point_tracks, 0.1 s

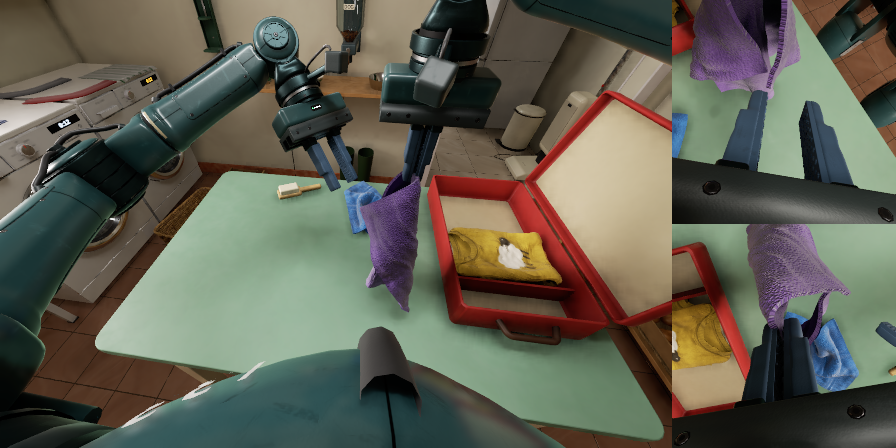R 105 -72 342, -1 70 72, -99 -11 9, 2. L 9 -72 400, 46 88 14, -75 47 -46, 25. Base. Head 9 46. Camera 507, 0 -70 -72
0: (439.2, 70.0, 0.256)
1: (420.6, 170.7, 0.341)
2: (403.7, 169.3, 0.343)
10: (304.7, 106.1, 0.383)
11: (329.5, 183.1, 0.389)
12: (350.8, 172.1, 0.411)
base: (0.000, 0.000, 0.000)
head: (0.149, 0.800)

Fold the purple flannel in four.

0: (439.0, 70.1, 0.256)
1: (419.8, 170.7, 0.341)
2: (404.3, 169.4, 0.343)
10: (314.9, 109.3, 0.387)
11: (336.0, 186.3, 0.393)
12: (358.1, 176.0, 0.412)
